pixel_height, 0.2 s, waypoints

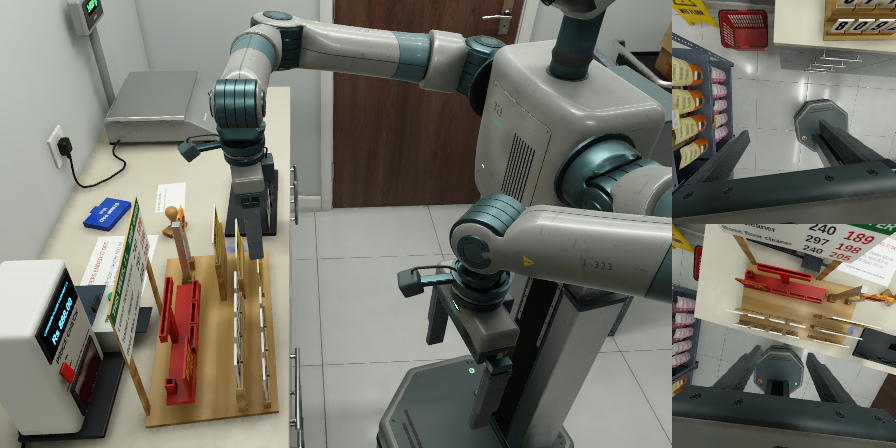R -140 656 749, 0 100 0, -20 0 98, 83. L 171 653 455, 0 100 0, -27 0 96, 128. Base. Camera 937, 1 64 77, 100 -1 0

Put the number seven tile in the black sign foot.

R250241273500523500460 L455374285500500500500 B500500500
